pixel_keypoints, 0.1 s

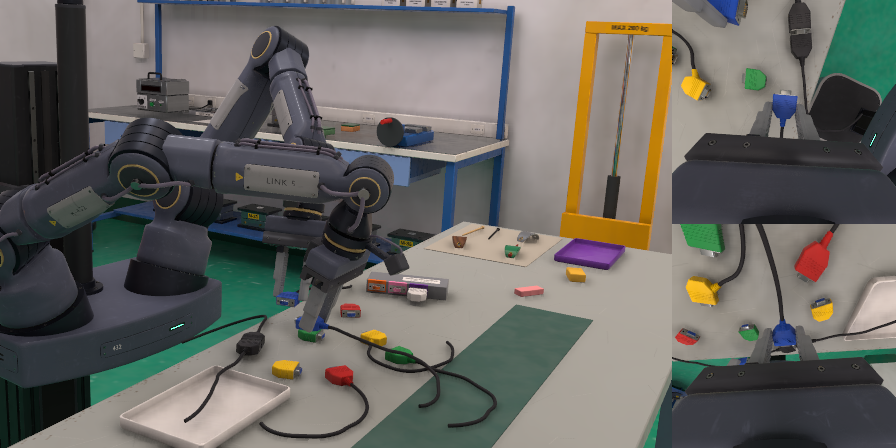R -31 138 1198, -33 87 37, -48 18 -86, 33. L -74 112 1340, -14 98 -10, -95 -11 28, 33. Camera 480, 4 -97 -23

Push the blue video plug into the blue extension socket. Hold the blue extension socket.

R502477493484582484475586510 L472454495455558486465561493
